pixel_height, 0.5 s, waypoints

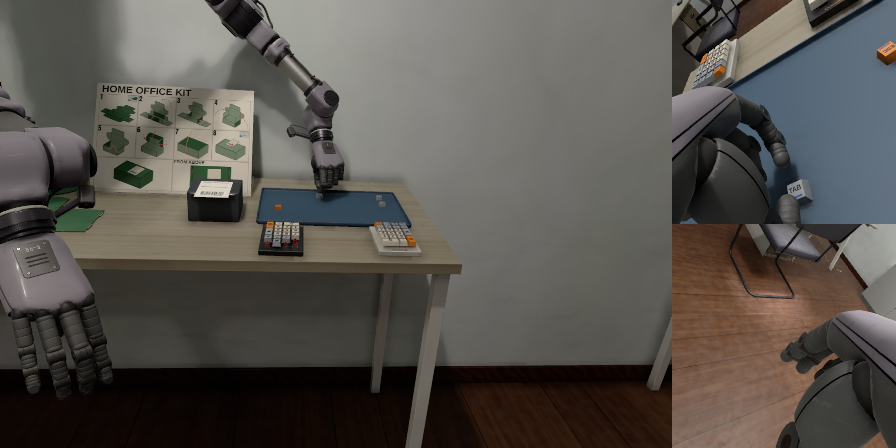R -274 367 471, 0 100 0, 71 0 -71, 96, tips 15 -12 123, 26 105 124, 5 106 125, -16 106 122, -40 102 103. L -13 439 1315, 0 100 -1, -35 1 94, 11, tips 15 -28 109, 23 -65 110, 5 -43 74, -11 -40 66, -27 -38 60. Base. Camera 460, 2 38 93, 100 -6 0

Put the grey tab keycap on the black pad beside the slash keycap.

R074351093 L320195008500500500501t500499500i500501500m500500500r500500500l500500500 B500500500
